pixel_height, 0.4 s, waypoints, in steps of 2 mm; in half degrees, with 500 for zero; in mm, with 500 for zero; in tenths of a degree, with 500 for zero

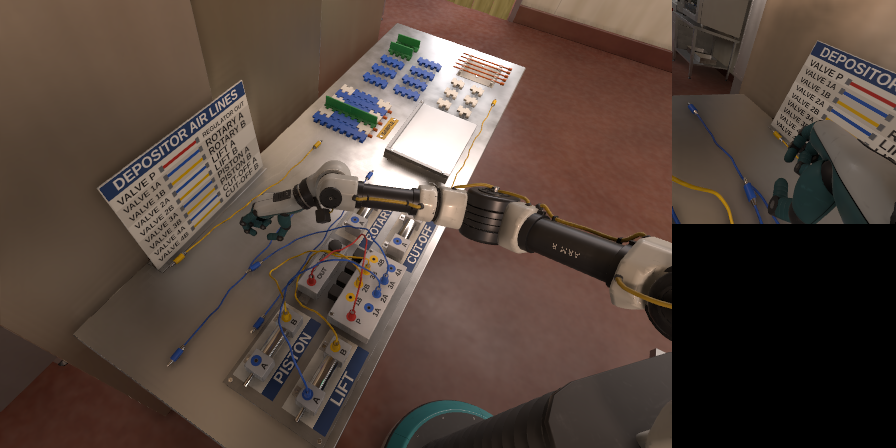R -122 736 481, -32 91 -26, -95 -32 3, 11, tips 17 28 107, 17 66 108, 6 44 74, -10 40 66, -21 39 60. Base. Camera 1688, 6 81 58, 100 -7 0

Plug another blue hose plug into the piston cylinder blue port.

R261246455477555474501t500500500i500500500m500500500r500500500l500500500 B500500500
